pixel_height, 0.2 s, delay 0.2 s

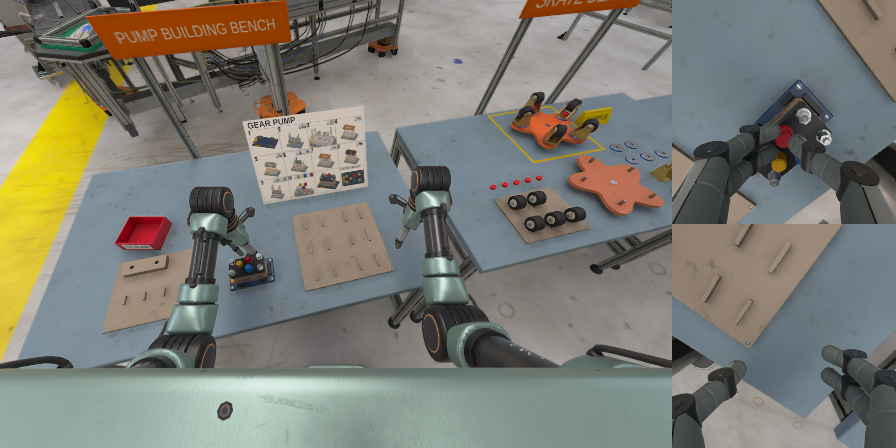R 213 656 398, 0 100 0, 58 0 81, 69, tips 0 -44 146, 12 43 147, -12 43 146. L -268 670 346, 2 100 -1, 83 -3 -56, 8, tips 0 13 146, 12 -12 147, -12 -13 147. Base. Head 0 56. Camera 777, 0 83 55, 100 0 0

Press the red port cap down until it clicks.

R405233121t500500500i500500500m500500500 L245251107500500500492t500493500i500508500m500508500 B500500500 E501500
